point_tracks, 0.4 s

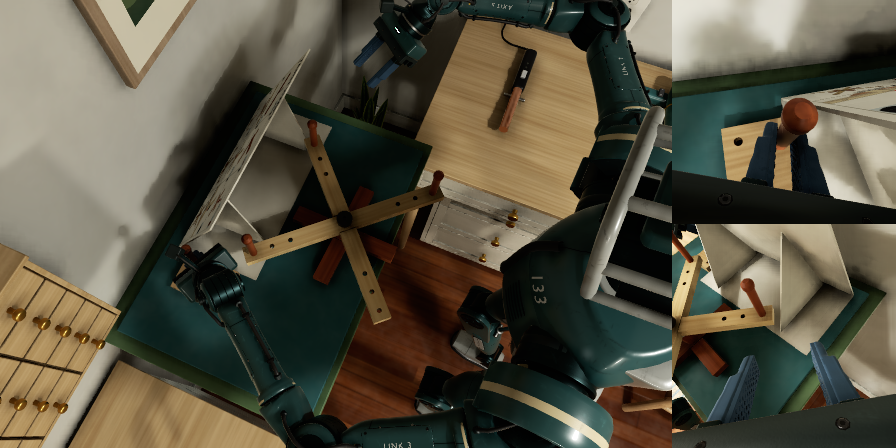R 65 -319 1096, -66 55 51, -44 -83 34, 51. L -293 74 1079, -47 -20 86, 73 -63 26, 15. Base. Camera 1117, -2 -37 -93
0: (407.7, 27.7, 1.034)
1: (373.6, 82.9, 1.084)
2: (358.2, 58.0, 1.107)
10: (207.9, 275.1, 0.976)
11: (199.3, 253.4, 1.083)
12: (185.8, 264.2, 1.074)
base: (0.000, 0.000, 0.000)

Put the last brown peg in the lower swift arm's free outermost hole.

0: (407.8, 27.8, 1.034)
1: (373.7, 82.9, 1.084)
2: (358.3, 58.1, 1.107)
10: (230.1, 299.1, 0.915)
11: (217.6, 274.5, 1.021)
12: (209.2, 280.9, 1.017)
